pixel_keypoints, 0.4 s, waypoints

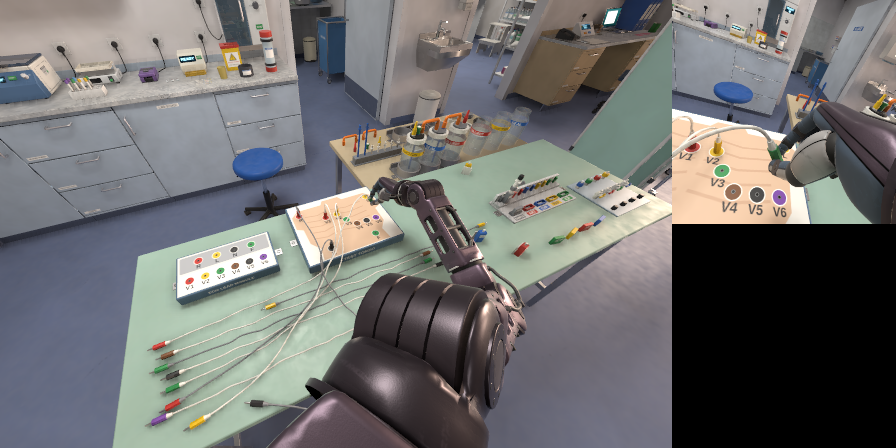R 109 -72 736, -42 46 78, -7 -88 48, 1, tips 12 30 104, 13 50 105, 6 37 53, -8 36 47, -18 35 43. Base. Head -56 48. Camera 1482, 0 -67 -74

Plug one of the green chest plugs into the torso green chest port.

R544428561515465527515460523t501509497i501491497m500500500r500500500l500500500 B500500500
